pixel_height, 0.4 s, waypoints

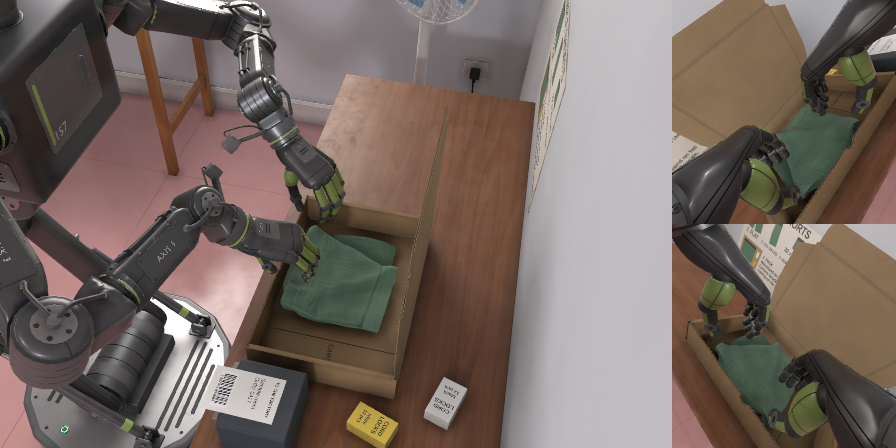R -82 935 769, 12 99 7, 98 -12 13, 39, tips 15 20 124, 21 74 125, 4 74 125, -13 74 121, -28 76 109. L -44 935 898, 8 99 -11, -79 13 60, 40, tips 15 -19 124, 21 -74 125, 4 -74 125, -13 -75 122, -27 -76 109. Base. Camera 1041, 0 73 68, 100 0 0

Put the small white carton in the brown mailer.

R286261114500500500501t500500500i500500500m500500500r500500500l500500500 L309206114500500500501t500501500i500500500m500500500r500500500l500500500 B500500500
